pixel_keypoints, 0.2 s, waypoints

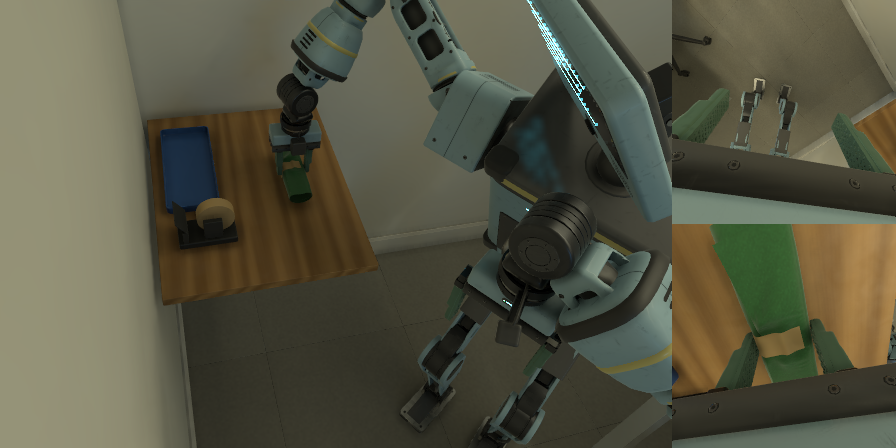R -103 -135 1334, -10 66 74, 96 -13 24, 54. L 205 149 736, -10 66 74, -76 -53 37, 110. Base. Camera 963, 10 -66 -74

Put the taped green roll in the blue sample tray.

R439350495423412496451407494 L683588500611624500696713500 B500500500
